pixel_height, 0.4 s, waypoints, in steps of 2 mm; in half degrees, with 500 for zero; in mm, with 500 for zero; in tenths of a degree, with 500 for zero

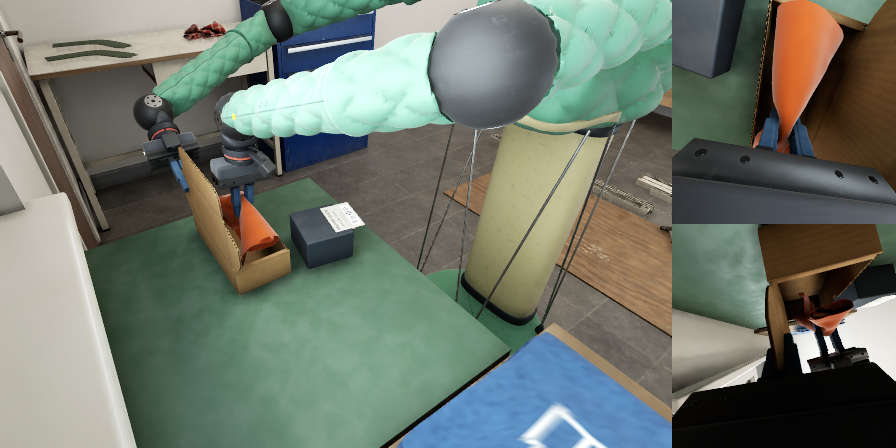R -322 481 760, 49 50 -72, 83 0 56, 3. L -197 513 715, -8 100 -6, -82 -10 -56, 15. Base. Camera 1374, 1 61 79, 100 -1 0

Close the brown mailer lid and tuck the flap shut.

R187184446500500500501 L239232401496500506495 B500500500
